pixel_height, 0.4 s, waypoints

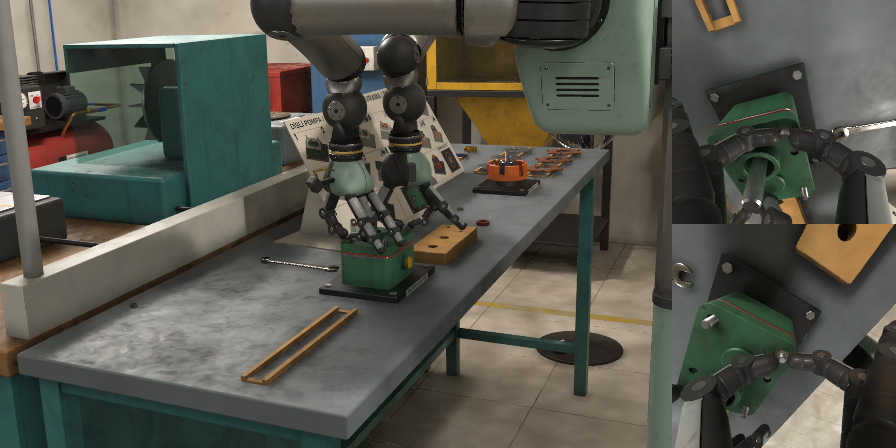R 114 418 1563, 0 100 1, 99 0 14, 7, tips 0 -14 129, 23 97 134, 0 11 130, -23 98 133. L 7 419 1505, 0 100 0, -70 0 71, 7, tips 0 14 129, 23 -98 133, 0 -11 130, -23 -101 130. Base. Camera 511, -1 25 97, 100 4 0

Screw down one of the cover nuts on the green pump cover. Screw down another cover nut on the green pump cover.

R405228093500590501493t500510495i500492506m500487493r500491507 L347239092499590501493t500492496i500508506m500513493r500511509 B500500500
